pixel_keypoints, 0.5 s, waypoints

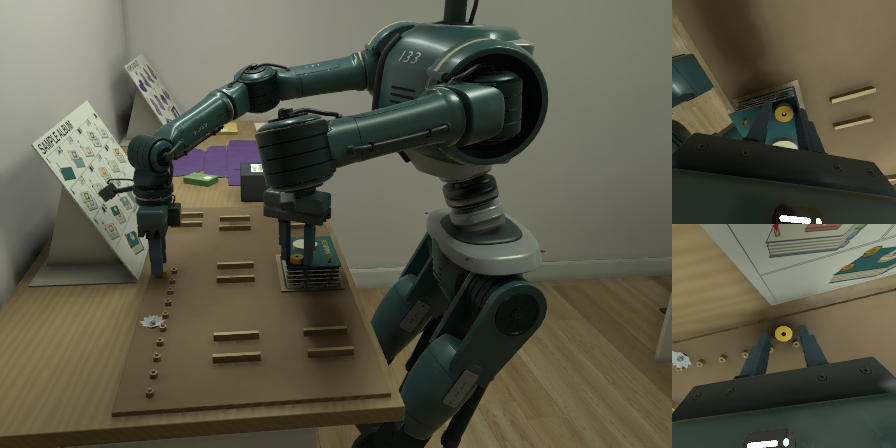R -330 72 1141, -4 93 36, -14 -36 92, 40. L -71 56 1110, -3 93 37, -93 -16 33, 33. Base. Camera 527, 3 -93 -36

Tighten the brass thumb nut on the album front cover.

R319465500 L461451501451541498470546504 B500500500
